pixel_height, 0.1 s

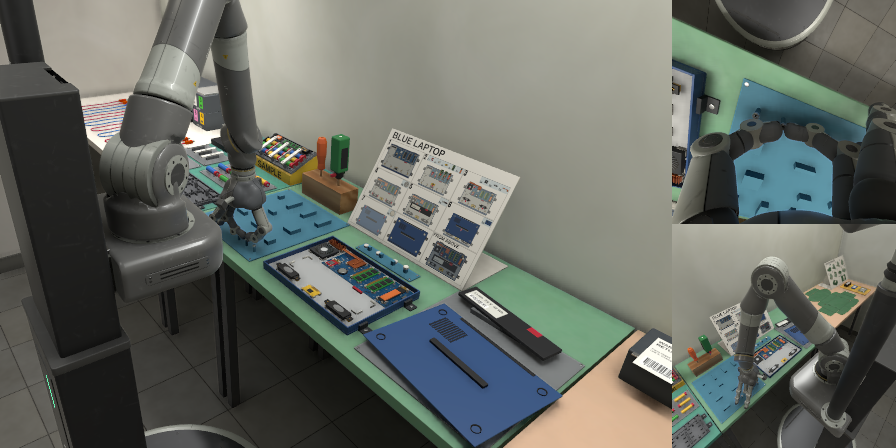R -202 714 1234, 1 100 0, -86 1 50, 1, tips 0 -14 158, 30 113 166, 0 10 160, -30 113 166. Base. Camera 737, 2 47 88, 100 -5 0

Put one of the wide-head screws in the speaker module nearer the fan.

R246233036499498501499t500505497i500494504m500494496r500492505
